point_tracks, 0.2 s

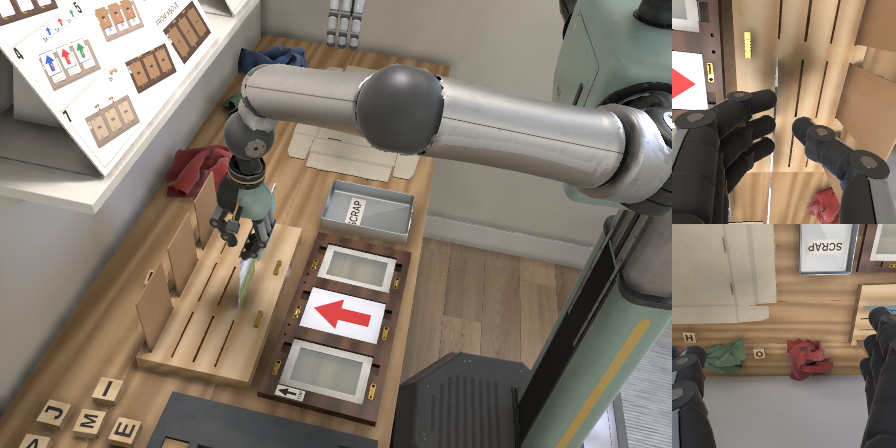R 24 -410 1255, -7 73 68, -15 67 -73, 126, tips 0 -75 145, 23 74 147, 0 74 147, -23 74 147. L -168 31 1087, -16 71 68, -97 -25 3, 13, tips 0 16 145, 23 -15 146, 0 -15 146, -23 -14 147. Base. Camera 963, 8 -73 -68
0: (352.2, -36.3, 1.173)
1: (351.5, 8.5, 1.308)
2: (341.5, 39.2, 1.202)
3: (0.000, -0.075, 0.145)
4: (0.023, 0.074, 0.147)
5: (0.000, 0.074, 0.147)
6: (-0.023, 0.074, 0.147)
10: (244.1, 189.6, 1.005)
11: (231.3, 238.1, 1.087)
12: (249.1, 242.7, 1.086)
13: (0.000, 0.016, 0.145)
14: (0.023, -0.015, 0.146)
15: (0.000, -0.015, 0.146)
16: (-0.023, -0.014, 0.147)
base: (0.000, 0.000, 0.000)

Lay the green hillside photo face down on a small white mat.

0: (352.2, -36.2, 1.173)
1: (351.4, 8.5, 1.308)
2: (341.5, 39.2, 1.202)
10: (245.2, 190.9, 1.006)
11: (232.2, 239.1, 1.088)
12: (250.0, 243.7, 1.087)
15: (0.000, -0.015, 0.147)
16: (-0.023, -0.015, 0.147)
